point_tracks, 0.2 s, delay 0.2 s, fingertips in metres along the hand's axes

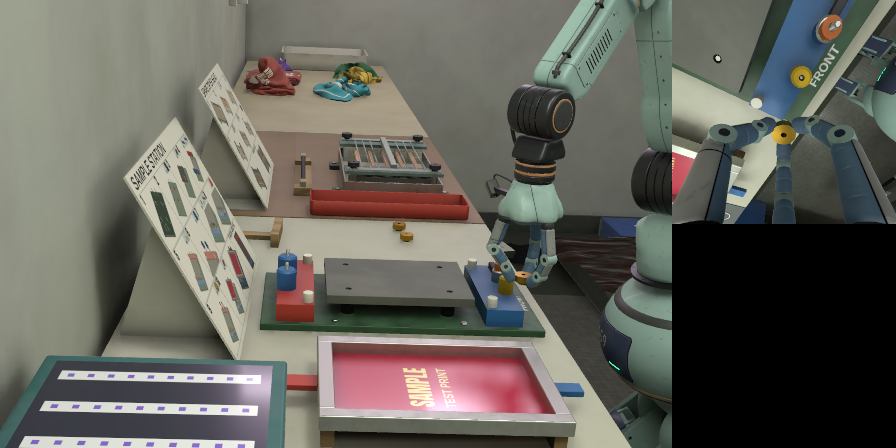R 288 77 1350, -4 95 30, 100 4 1, 21, tips 0 -19 146, 16 9 146, -16 9 146. Base. Camera 561, 5 -95 -30
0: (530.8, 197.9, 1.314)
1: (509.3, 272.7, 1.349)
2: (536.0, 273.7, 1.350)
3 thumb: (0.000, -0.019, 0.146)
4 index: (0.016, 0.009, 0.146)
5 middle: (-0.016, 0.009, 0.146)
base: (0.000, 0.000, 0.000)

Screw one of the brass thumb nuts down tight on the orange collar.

0: (513.1, 171.2, 1.391)
1: (497.9, 242.8, 1.427)
2: (514.0, 242.9, 1.429)
3 thumb: (0.000, -0.007, 0.141)
4 index: (0.001, 0.001, 0.138)
5 middle: (-0.002, 0.000, 0.138)
